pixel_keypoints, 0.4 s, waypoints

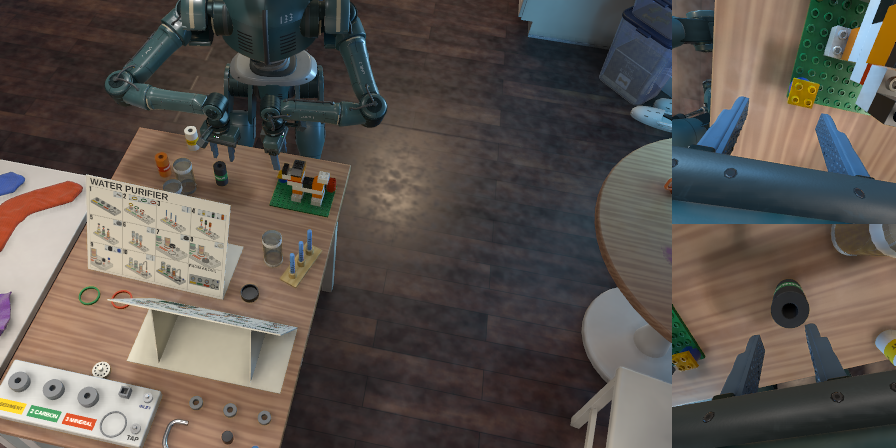R -351 -215 1936, -3 59 81, -96 -23 13, 42. L -179 -212 1975, 6 61 79, -21 78 -59, 69. Base. Camera 1567, 4 -58 -81

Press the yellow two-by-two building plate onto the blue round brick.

R383356500 L447303482447364482454331486 B500500500
